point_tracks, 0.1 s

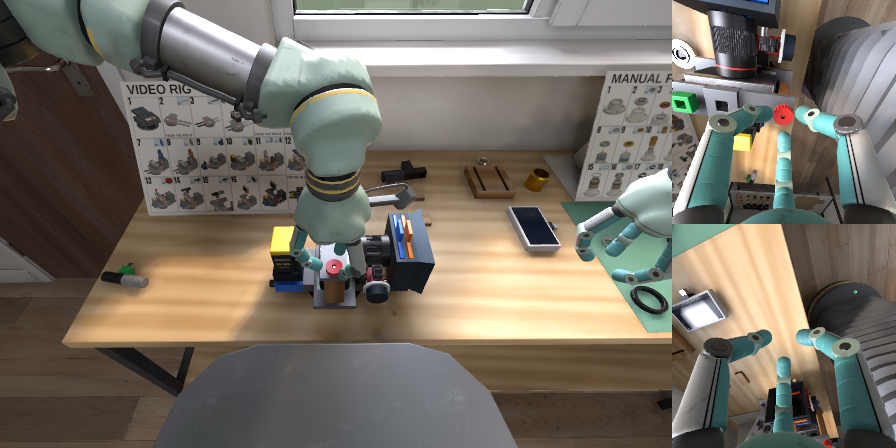R 401 50 455, 0 66 75, -76 49 -43, 33, tips 0 -25 147, 22 12 147, -21 12 146. L -4 54 459, 0 66 75, 62 59 -52, 31, tips 0 24 147, 20 -11 146, -21 -12 147. Base. Head -1 49. Camera 567, 0 -66 -76
0: (675.1, 198.5, 0.365)
1: (614.7, 247.6, 0.467)
2: (600.8, 267.2, 0.444)
3: (0.000, -0.025, 0.147)
4: (0.022, 0.012, 0.147)
5: (-0.021, 0.012, 0.146)
10: (332.1, 201.9, 0.369)
11: (343.6, 271.0, 0.446)
12: (322.1, 248.5, 0.473)
13: (0.000, 0.024, 0.147)
14: (0.020, -0.011, 0.146)
15: (-0.021, -0.012, 0.147)
base: (0.000, 0.000, 0.000)
head: (-0.010, 0.853)

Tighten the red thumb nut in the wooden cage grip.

0: (674.9, 198.6, 0.365)
1: (614.7, 247.7, 0.467)
2: (600.8, 267.2, 0.444)
10: (332.1, 209.9, 0.380)
11: (345.5, 274.3, 0.459)
12: (320.3, 255.5, 0.481)
14: (0.021, -0.011, 0.146)
15: (-0.020, -0.012, 0.147)
